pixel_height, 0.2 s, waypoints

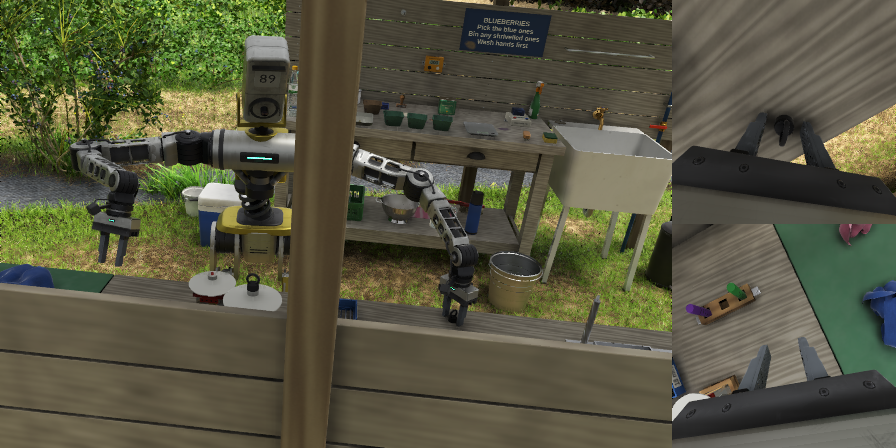R -534 819 1372, -11 91 -39, -96 0 28, 40. L 426 999 1474, 0 100 0, -59 0 81, 48. Base. Camera 1012, 3 44 90, 100 -8 0

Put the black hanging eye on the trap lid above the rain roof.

R110259193500498500500 L452316013500500500469 B500500500
